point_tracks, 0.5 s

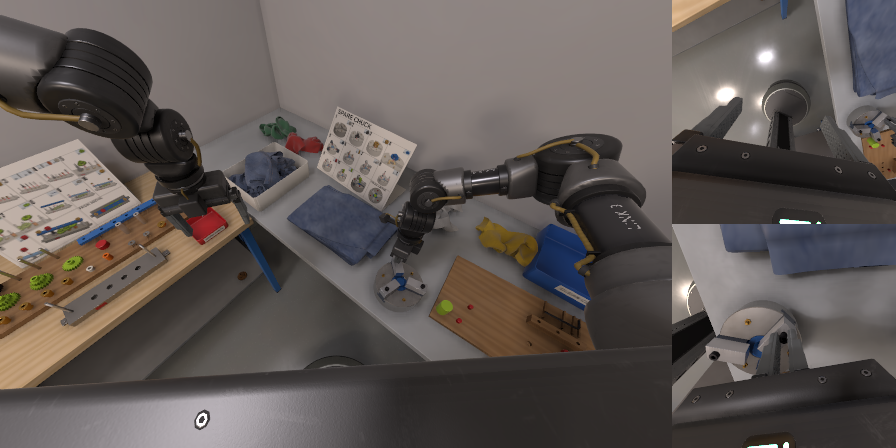R 203 107 727, 0 60 80, 51 -69 51, 12. L -259 -1 489, 0 60 80, 96 -22 16, 110. Base. Camera 760, 0 -60 -80
0: (407.1, 235.7, 0.631)
1: (395.8, 259.9, 0.719)
2: (399.4, 252.4, 0.735)
10: (187.0, 181.6, 0.393)
11: (246.8, 216.2, 0.499)
12: (184.4, 229.5, 0.478)
base: (0.000, 0.000, 0.000)

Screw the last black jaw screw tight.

0: (407.1, 235.9, 0.631)
1: (394.5, 255.9, 0.728)
2: (400.7, 256.8, 0.726)
10: (186.8, 181.6, 0.392)
11: (246.8, 216.3, 0.499)
12: (184.2, 229.6, 0.478)
